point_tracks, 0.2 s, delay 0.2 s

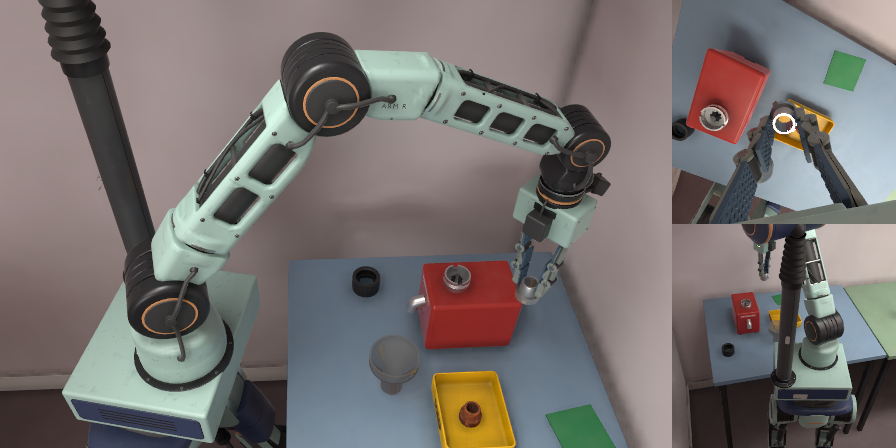R 319 87 1021, 1 71 70, 69 50 -52, 29. Base. Camera 1049, 0 -72 -70
0: (548.0, 223.9, 0.937)
1: (518.8, 268.6, 1.034)
2: (544.3, 284.9, 1.008)
base: (0.000, 0.000, 0.000)

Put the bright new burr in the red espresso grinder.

0: (497.1, 178.0, 0.973)
1: (478.5, 230.9, 1.060)
2: (490.3, 234.7, 1.053)
